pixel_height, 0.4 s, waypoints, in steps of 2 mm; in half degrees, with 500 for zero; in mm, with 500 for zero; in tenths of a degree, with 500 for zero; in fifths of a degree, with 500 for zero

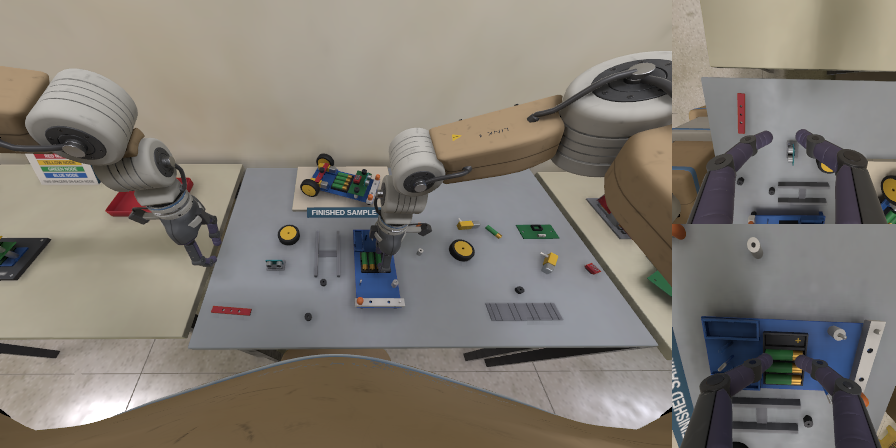R 113 524 269, -1 100 0, 0 0 -100, 25, tips 0 -21 145, 0 20 146. L -268 441 245, 0 100 1, -7 -1 100, 26, tips 0 22 146, 0 -21 147. Base. Head 0 54. Camera 1376, 0 81 58, 100 0 0

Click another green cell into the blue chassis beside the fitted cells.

R379256427500500500505t500498501i500503501 L213249467500500500499t500500501i500500500 B500500500 E501500
